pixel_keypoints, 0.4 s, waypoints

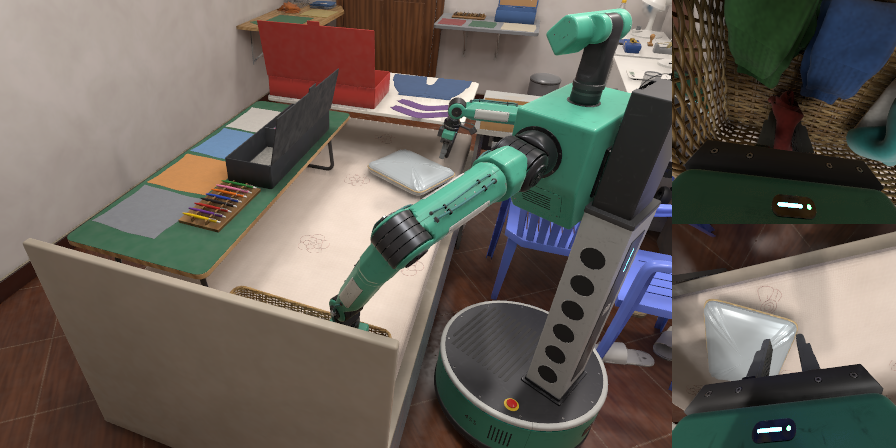R 458 -301 2041, -13 78 61, -36 53 -77, 36. L 39 377 1407, 6 78 63, -94 -16 29, 21. Base. Camera 1150, 0 -82 -57

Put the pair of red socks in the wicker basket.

R613356500606390500604398500 L511650500500684504525693496 B500500500
